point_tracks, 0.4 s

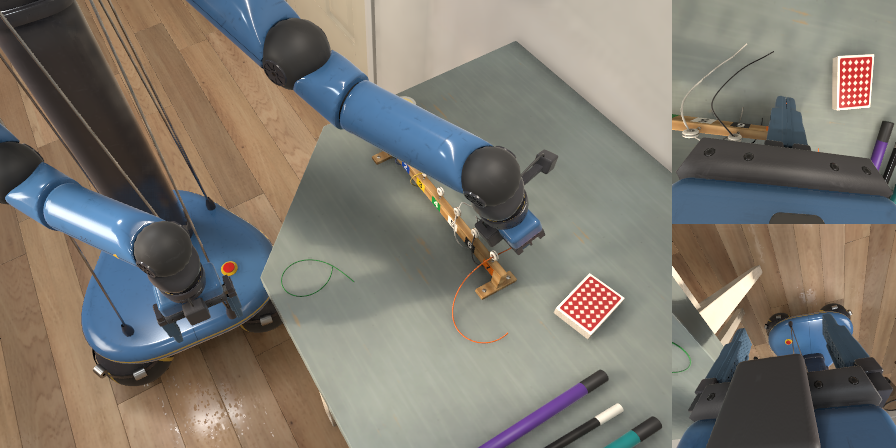R -215 159 971, 8 56 82, -91 37 -17, 94. L 289 28 921, 42 39 82, 47 68 -57, 0. Camera 1676, -8 -56 -82
0: (184.8, 284.3, 0.873)
1: (238.1, 305.1, 0.981)
2: (173.1, 332.5, 0.962)
10: (504.1, 209.1, 0.823)
11: (522.4, 244.9, 0.915)
12: (514.2, 236.1, 0.927)

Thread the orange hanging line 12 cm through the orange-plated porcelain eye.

0: (185.0, 284.0, 0.873)
1: (238.2, 304.9, 0.981)
2: (173.2, 332.3, 0.962)
10: (520.5, 191.0, 0.886)
11: (549.6, 227.0, 0.964)
12: (541.5, 219.9, 0.978)
